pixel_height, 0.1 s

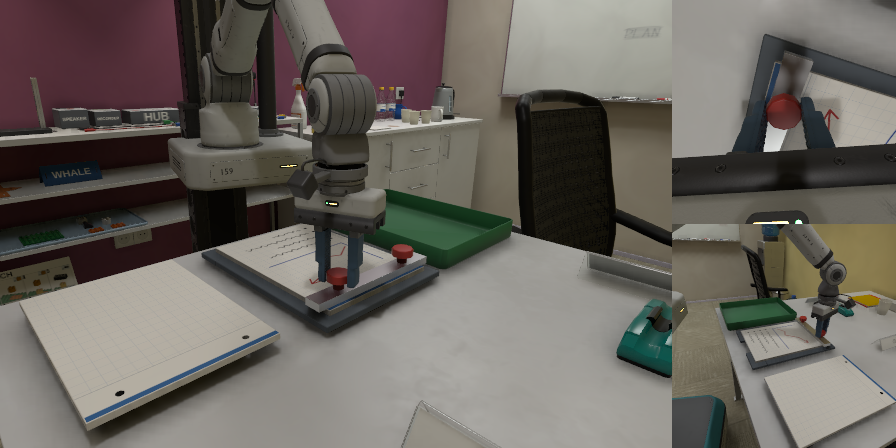R 7 258 545, 0 100 0, -91 0 41, 32. Base. Camera 318, 0 32 95, 100 -1 0

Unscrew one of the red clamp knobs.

R337272063499442500490 B500500500
